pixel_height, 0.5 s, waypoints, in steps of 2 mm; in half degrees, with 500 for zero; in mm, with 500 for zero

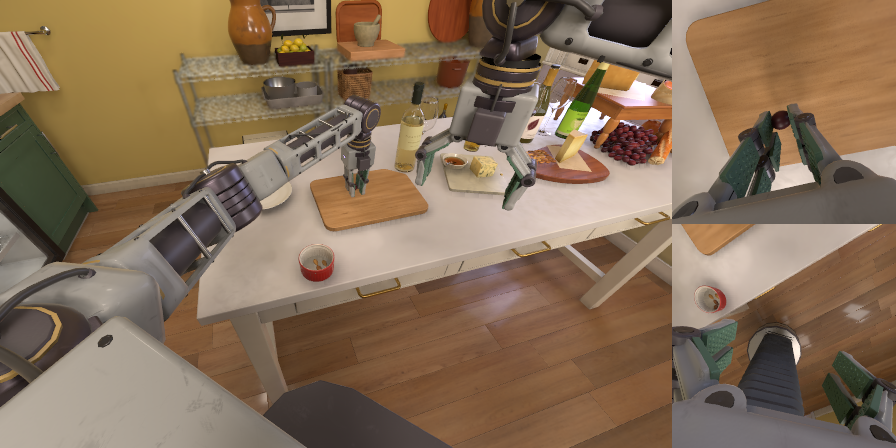R 193 255 355, 0 100 0, 88 0 -48, 112. L 58 509 719, -1 100 7, 94 -1 35, 21. Camera 1490, 0 68 73, 100 0 0

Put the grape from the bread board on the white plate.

R462187617 L291186486494500498496
